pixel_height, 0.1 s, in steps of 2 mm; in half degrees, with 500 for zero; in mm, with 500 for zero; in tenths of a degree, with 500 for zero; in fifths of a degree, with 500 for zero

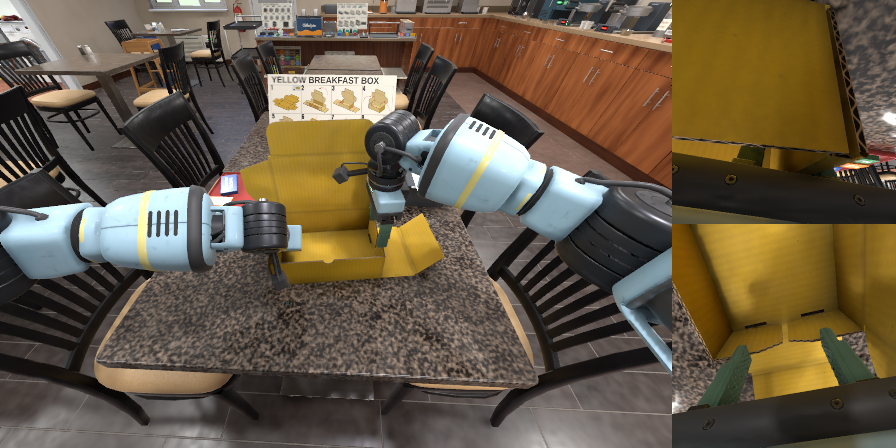R 93 380 382, 1 100 1, -9 0 100, 72. L -137 433 380, -13 82 56, -99 -9 -9, 28. Base. Head 0 44. Camera 1222, 0 69 72, 100 0 0

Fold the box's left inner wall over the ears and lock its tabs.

R377229417500500500501 L277245391503501493500 B500500500
